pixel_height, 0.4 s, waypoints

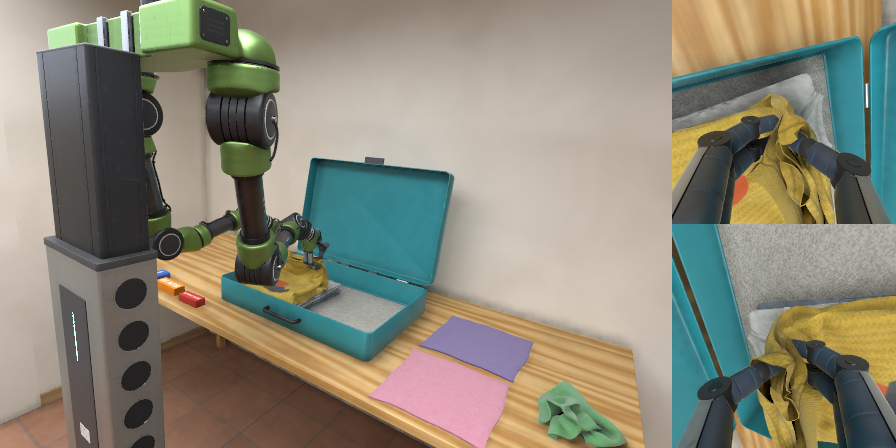R -41 485 1392, 23 91 33, -55 41 -73, 0, tips 0 -6 140, 12 11 145, -12 11 145. L -205 484 1508, 23 91 33, 77 -38 51, 3, tips 0 7 141, 12 -13 146, -12 -12 145. Base. Camera 636, 1 23 97, 100 -6 0

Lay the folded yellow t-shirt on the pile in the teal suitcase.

R326275085477499516499t500519490i500480490m500481490 L287263085477500516497t500480488i500523489m500520490 B500500500
